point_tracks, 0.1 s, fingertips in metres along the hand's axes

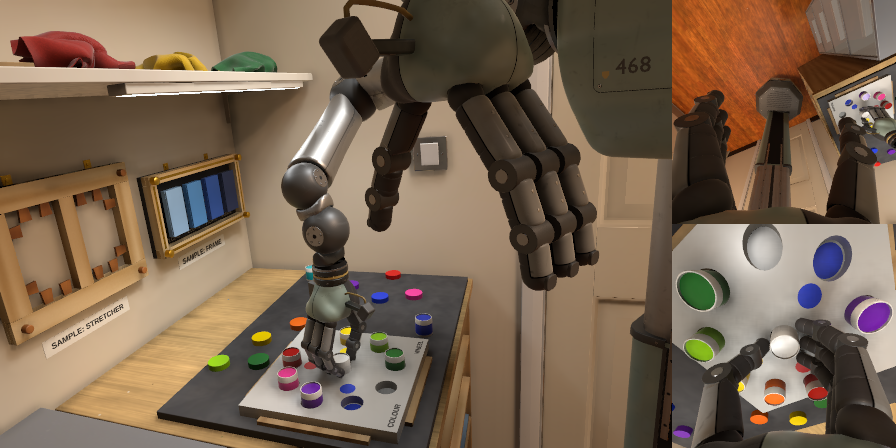R 7 234 806, 10 96 26, -73 25 -63, 34, tips 0 -26 145, 23 22 146, 0 26 147, -23 22 146. L 80 2 314, 10 96 27, -60 -16 79, 126, tips 0 76 145, 23 -74 147, 0 -74 147, -23 -74 147. Base. Camera 1357, -9 -96 -27
0: (332.0, 293.6, 0.775)
1: (349.9, 350.5, 0.823)
2: (327.4, 363.8, 0.789)
3 thumb: (0.000, -0.026, 0.145)
4 index: (0.023, 0.022, 0.146)
5 middle: (0.000, 0.026, 0.147)
6 ring: (-0.023, 0.022, 0.146)
10: (447.1, 37.9, 0.282)
11: (380.3, 211.5, 0.371)
12: (558.0, 247.7, 0.256)
13 thumb: (0.000, 0.076, 0.145)
14 index: (0.023, -0.074, 0.147)
15 middle: (0.000, -0.074, 0.147)
16 ring: (-0.023, -0.074, 0.147)
base: (0.000, 0.000, 0.000)

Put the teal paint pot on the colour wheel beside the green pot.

0: (331.9, 291.0, 0.775)
1: (351.9, 346.8, 0.827)
2: (325.0, 362.6, 0.786)
3 thumb: (0.000, -0.032, 0.145)
4 index: (0.023, 0.030, 0.146)
5 middle: (0.000, 0.033, 0.147)
6 ring: (-0.023, 0.029, 0.146)
10: (447.7, 37.6, 0.282)
11: (380.5, 211.3, 0.371)
12: (558.4, 247.6, 0.256)
